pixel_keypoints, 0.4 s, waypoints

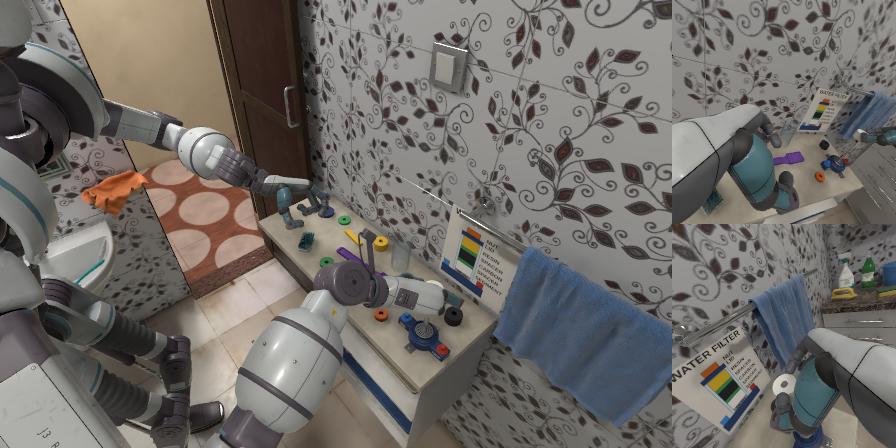R 215 145 826, 46 6 88, 82 35 -45, 22, tips 24 29 133, 25 86 136, 8 56 78. L -63 -4 1002, 46 88 -6, -81 40 -42, 28, tips 24 -25 134, 24 -92 135, 9 -55 92. Base. Camera 1616, -3 -75 -66

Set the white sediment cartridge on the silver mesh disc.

R577640570586625557596632566t500503498i501495498m500500500 L455438500467503499484490502t500500500i500500500m500500500 B500500500
